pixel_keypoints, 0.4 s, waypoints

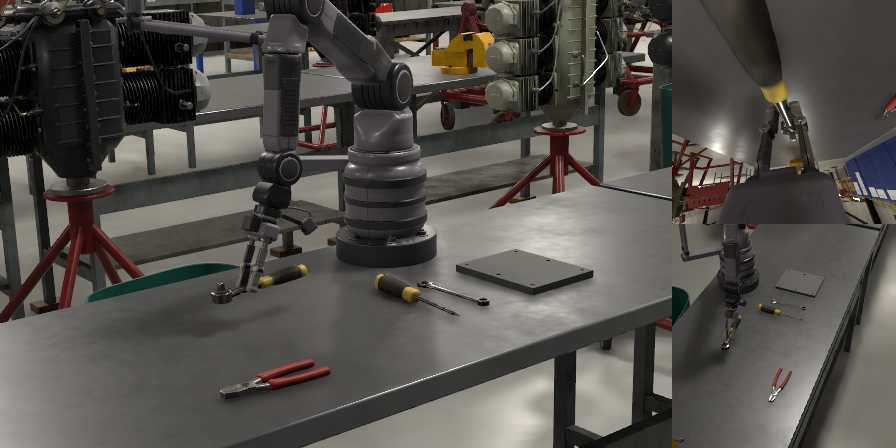R -148 96 1889, -27 96 -5, 69 16 -71, 15. Camera 1502, -3 -97 -25

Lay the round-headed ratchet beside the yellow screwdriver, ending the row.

R467478505453581494464582503
